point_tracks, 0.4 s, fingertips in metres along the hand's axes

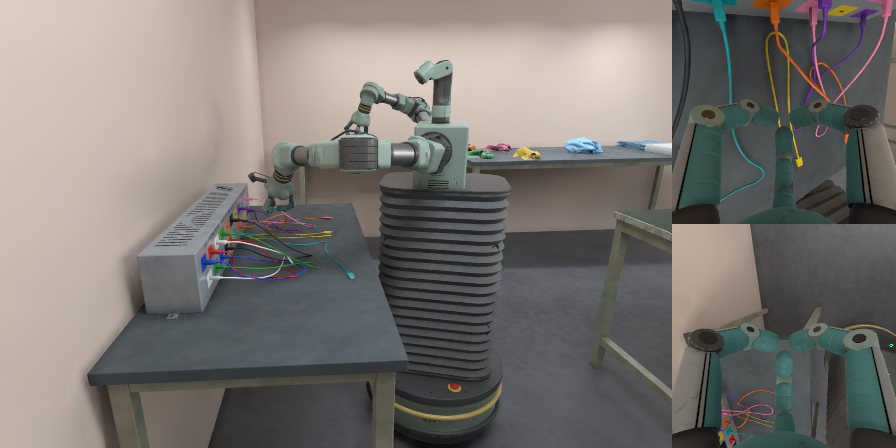R 80 -388 1970, -30 82 48, 77 50 -38, 13, tips 0 -14 132, 12 7 132, -13 8 133. L -206 -50 1390, -28 63 73, -41 -76 50, 13, tips 0 15 133, 12 -7 133, -12 -7 132. Base. Camera 487, -2 -95 -30
0: (360.4, 116.6, 1.912)
1: (349.3, 139.2, 1.976)
2: (354.8, 142.2, 1.964)
3 thumb: (0.000, -0.014, 0.132)
4 index: (0.012, 0.007, 0.132)
5 middle: (-0.013, 0.008, 0.133)
10: (279.7, 182.8, 1.302)
11: (271.5, 204.3, 1.398)
12: (274.8, 211.6, 1.382)
13 thumb: (0.000, 0.015, 0.133)
14 index: (0.012, -0.007, 0.133)
15 middle: (-0.012, -0.007, 0.132)
base: (0.000, 0.000, 0.000)

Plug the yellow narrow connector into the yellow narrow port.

0: (360.4, 116.6, 1.912)
1: (349.4, 139.2, 1.976)
2: (354.8, 142.2, 1.964)
3 thumb: (0.000, -0.015, 0.132)
5 middle: (-0.012, 0.008, 0.133)
10: (283.7, 184.2, 1.309)
11: (283.7, 205.2, 1.412)
12: (284.4, 212.6, 1.393)
13 thumb: (0.000, 0.014, 0.133)
14 index: (0.013, -0.008, 0.133)
15 middle: (-0.012, -0.007, 0.133)
